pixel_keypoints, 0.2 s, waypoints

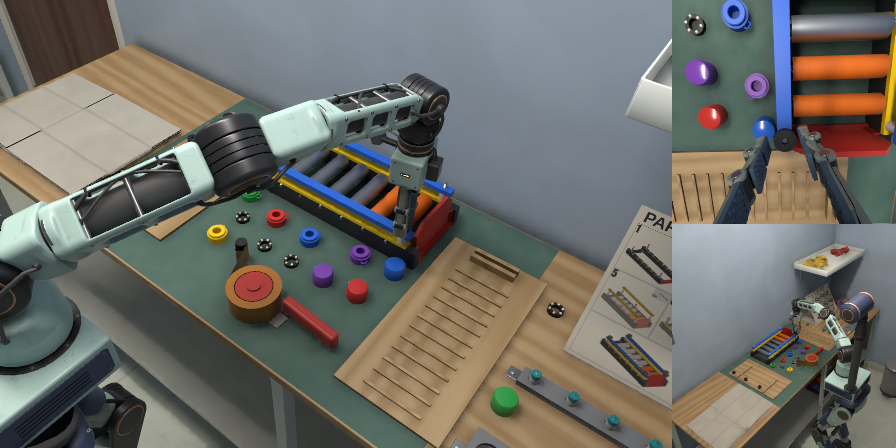R 137 -8 1156, -2 71 70, 40 -64 66, 40. Base. Camera 924, 2 -71 -70

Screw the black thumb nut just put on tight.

R574423500570508499565478501 B500500500
